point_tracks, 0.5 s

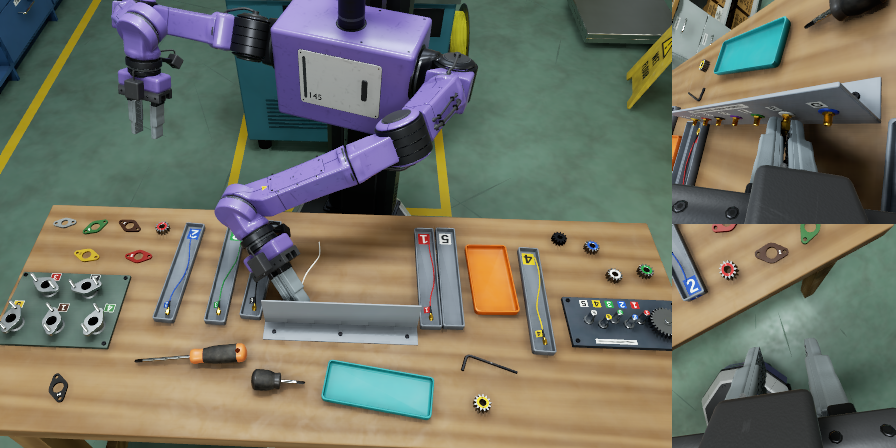R -402 -201 1186, -13 85 50, -94 -27 22, 38. L -70 145 1051, 54 84 -2, -67 44 60, 8. Base. Camera 950, 0 -63 -78
0: (143.5, 72.6, 1.126)
1: (158.0, 131.6, 1.180)
2: (134.4, 125.3, 1.193)
10: (263.6, 246.5, 1.053)
11: (293.3, 302.7, 1.059)
12: (302.5, 297.5, 1.043)
base: (0.000, 0.000, 0.000)

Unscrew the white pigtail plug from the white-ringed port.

0: (143.7, 72.6, 1.126)
1: (158.1, 131.6, 1.180)
2: (134.5, 125.3, 1.193)
10: (319.8, 241.0, 1.032)
11: (293.4, 298.5, 1.047)
12: (303.3, 301.2, 1.053)
